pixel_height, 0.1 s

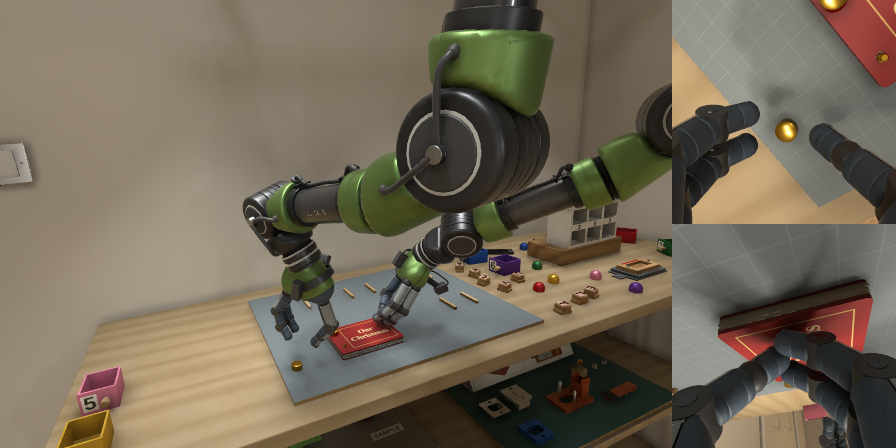R 70 373 706, -60 79 -16, 19 -5 -98, 0, tips 0 -5 144, 12 3 144, -12 4 146. L -81 346 607, -17 96 22, 88 25 -40, 32, tips 0 25 145, 12 -24 147, -12 -24 147. Base. Camera 415, -2 24 97, 100 7 0

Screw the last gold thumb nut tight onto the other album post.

R382316039500500500500t500502500i500502501m500499499 L299337067503451487500t500500500i500500500m500500500
